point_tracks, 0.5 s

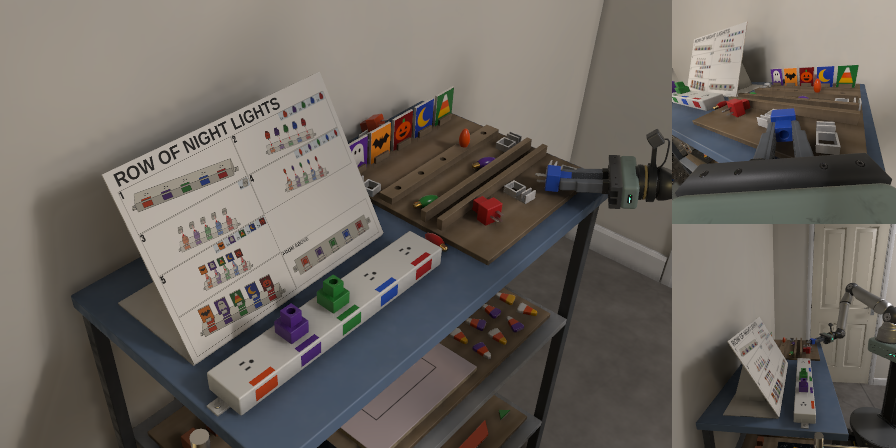R 425 -81 1429, -96 -5 26, 24 -58 78, 21. Base. Camera 1703, 0 -80 -61
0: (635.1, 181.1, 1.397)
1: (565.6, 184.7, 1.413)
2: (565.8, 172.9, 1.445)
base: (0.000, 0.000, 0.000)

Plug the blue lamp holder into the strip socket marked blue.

0: (605.6, 150.0, 1.312)
1: (535.0, 172.4, 1.351)
2: (536.5, 164.5, 1.378)
